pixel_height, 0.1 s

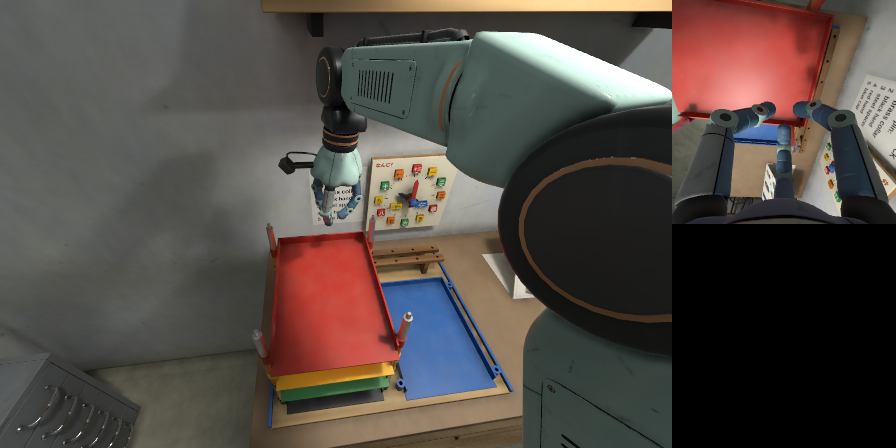R -8 329 418, -10 100 1, 27 1 96, 24, tips 0 -20 147, 17 10 147, -17 10 147. Base. Head -8 40. Camera 710, 0 65 76, 100 0 0

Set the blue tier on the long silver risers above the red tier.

R357219369499502503501i501500500m500500500 B500500500
